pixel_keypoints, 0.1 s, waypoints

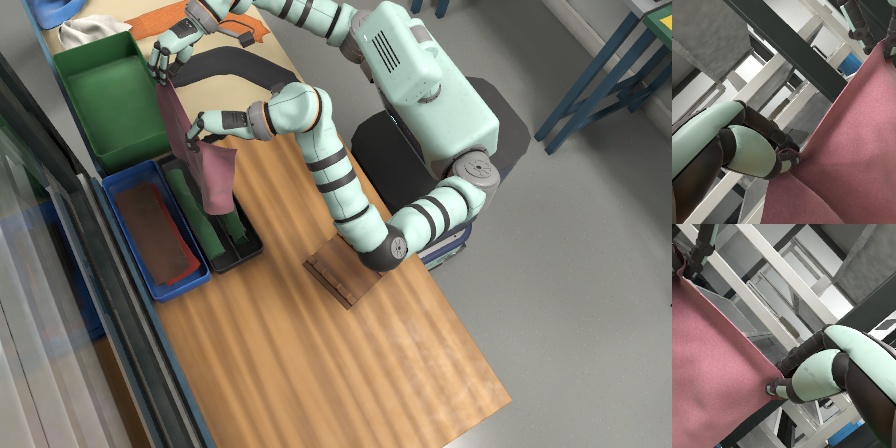R -315 -266 942, -46 67 58, -56 29 -78, 0, tips 13 33 105, 18 42 105, 4 42 105. L -239 -139 892, -63 41 66, 75 13 64, 0, tips 13 -37 103, 18 -47 106, 4 -41 104. Base. Camera 1938, 8 -40 -91

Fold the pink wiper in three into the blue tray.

R347193500333281500324282500t503525489i498485493m500491496 L398327498369386498358382498t499499500i499505499m500499501 B500499500
